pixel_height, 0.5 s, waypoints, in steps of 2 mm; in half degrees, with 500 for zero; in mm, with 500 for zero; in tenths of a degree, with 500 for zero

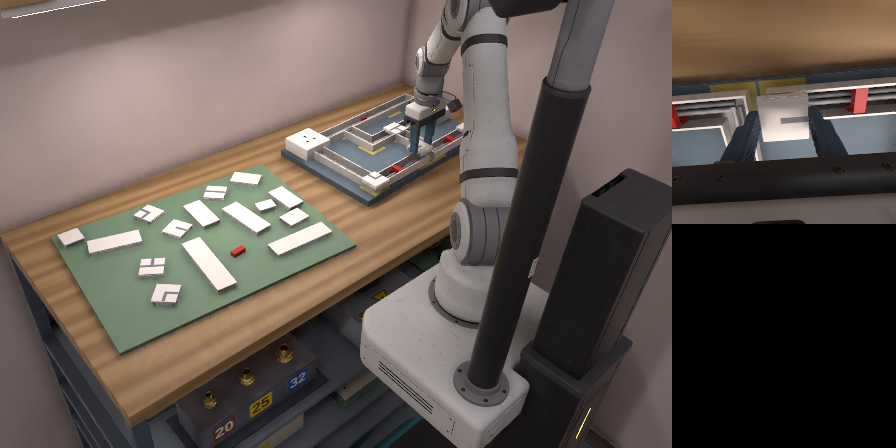R 249 789 1372, 0 100 -1, -70 -1 -71, 48. Base. Camera 1744, 2 61 79, 100 -4 0

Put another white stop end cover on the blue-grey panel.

R420150468500500500490 B500500500
